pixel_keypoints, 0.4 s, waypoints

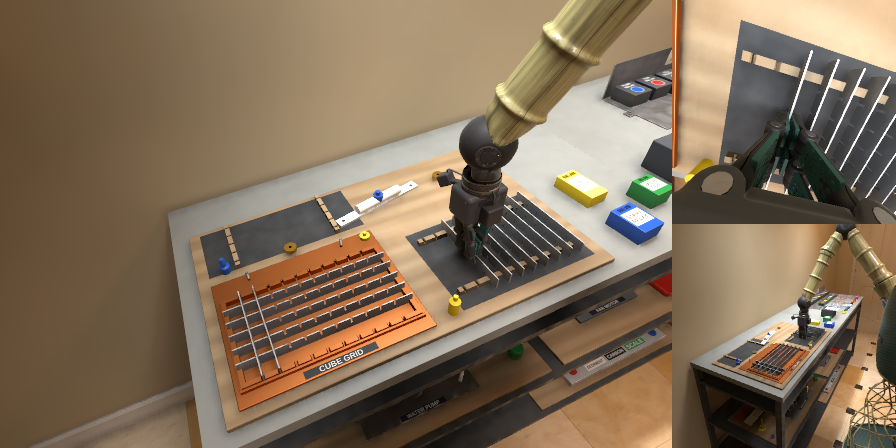R 258 42 784, 9 73 68, 92 -32 22, 1. Base. Camera 1490, -9 -73 -68

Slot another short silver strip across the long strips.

R638440465625518470632514468 B500500500
